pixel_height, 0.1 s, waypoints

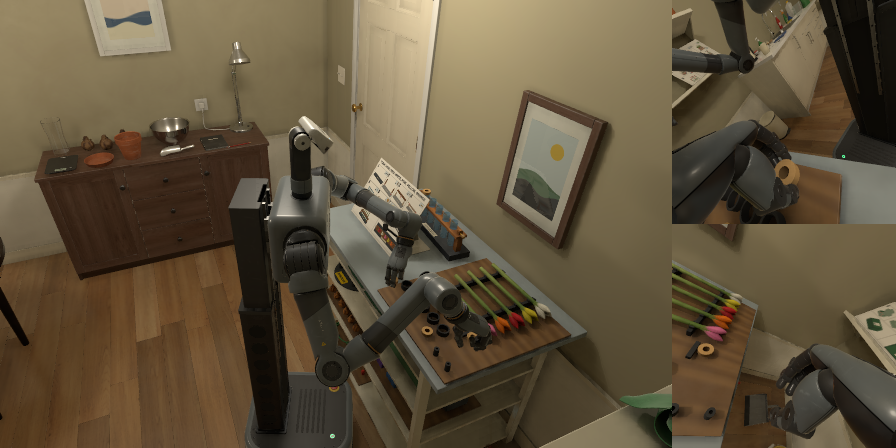R 376 974 841, -2 100 0, 100 2 -2, 25, tips 17 26 123, 25 67 125, 6 68 125, -13 40 67. L 216 1094 1249, 0 100 0, 38 0 92, 30, tips 17 -24 123, 26 -70 125, 6 -70 125, -13 -41 58. Base. Camera 1186, 0 56 83, 100 0 0

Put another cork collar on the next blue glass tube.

R468342212499501500500t500500500i500500500m500502500r500500498 L398256185500499501486t501487497i499507498m500508497r500499499 B501500500
